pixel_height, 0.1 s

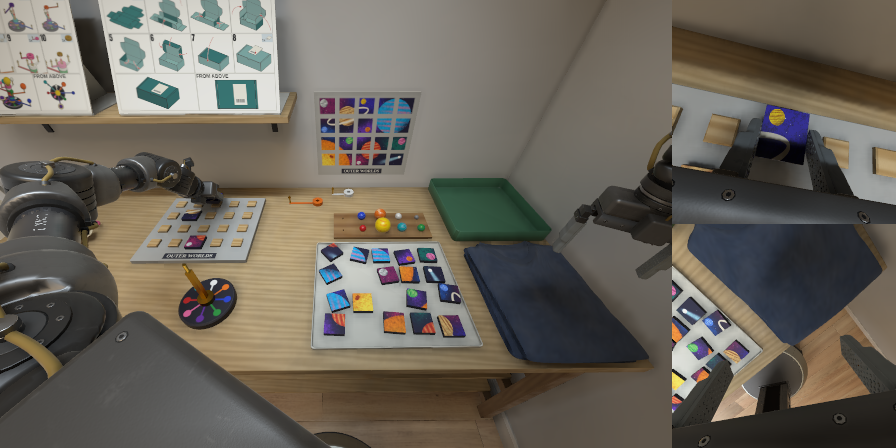R 462 340 279, 0 100 0, 88 0 -48, 110. L -452 554 739, 0 77 64, 100 0 1, 45. Base. Head 29 43. Camera 610, 0 68 73, 100 0 0

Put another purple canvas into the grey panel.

R600256271 L213197054500499500498 B500500500
